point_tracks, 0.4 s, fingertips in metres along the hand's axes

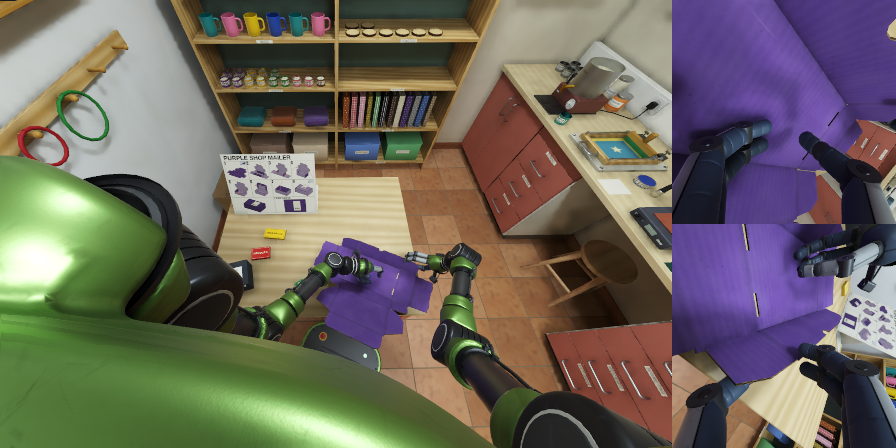R 318 161 964, -74 2 67, -54 -61 -58, 32, tips 0 -25 146, 12 24 146, -12 24 147. L 160 227 960, 52 47 72, 85 -40 -35, 31, tips 0 25 146, 12 -21 145, -12 -24 147. Base. Camera 1771, 0 -50 -86
0: (438.1, 263.2, 0.884)
1: (410.9, 263.5, 0.979)
2: (406.7, 257.3, 0.949)
3 thumb: (0.000, -0.025, 0.146)
4 index: (0.012, 0.024, 0.146)
5 middle: (-0.012, 0.024, 0.147)
10: (360.2, 266.7, 0.874)
11: (377.8, 274.1, 0.951)
12: (367.1, 277.8, 0.969)
13 thumb: (0.000, 0.025, 0.146)
14 index: (0.012, -0.021, 0.145)
15 middle: (-0.012, -0.024, 0.147)
base: (0.000, 0.000, 0.000)

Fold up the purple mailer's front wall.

0: (437.6, 262.5, 0.887)
1: (410.6, 263.0, 0.983)
2: (406.3, 256.8, 0.953)
3 thumb: (0.000, -0.026, 0.146)
5 middle: (-0.012, 0.024, 0.146)
10: (359.1, 268.6, 0.886)
11: (379.7, 275.0, 0.958)
12: (363.2, 280.8, 0.985)
14 index: (0.012, -0.065, 0.146)
15 middle: (-0.012, -0.035, 0.149)
